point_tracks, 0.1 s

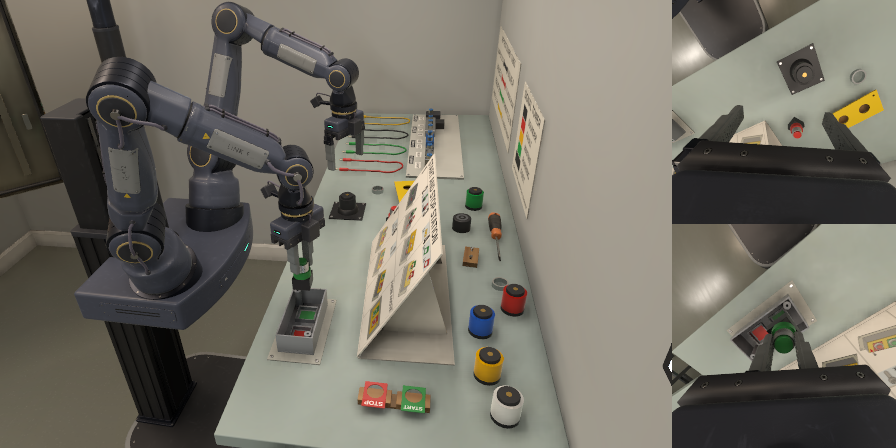R -73 83 1073, 4 85 52, 64 -42 64, 28. L 27 -179 1379, 5 85 52, 64 -43 64, 110. Base. Camera 769, -4 -85 -52
0: (296.2, 213.4, 1.010)
1: (292.5, 268.0, 1.057)
2: (308.2, 257.2, 1.088)
10: (343.1, 114.1, 1.317)
11: (359.5, 148.9, 1.421)
12: (329.4, 165.3, 1.338)
base: (0.000, 0.000, 0.000)

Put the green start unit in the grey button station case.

0: (298.1, 229.0, 1.014)
1: (299.1, 279.6, 1.070)
2: (305.7, 275.0, 1.082)
